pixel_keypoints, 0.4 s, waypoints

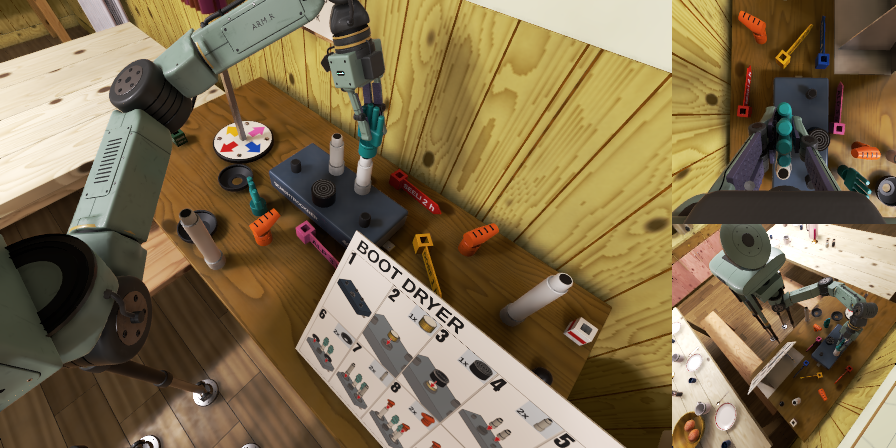R 69 -191 619, 26 75 61, -70 58 -41, 17. Base. Camera 647, 2 -57 -82

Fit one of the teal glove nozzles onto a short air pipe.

R519268514537356509528365515 B500500500
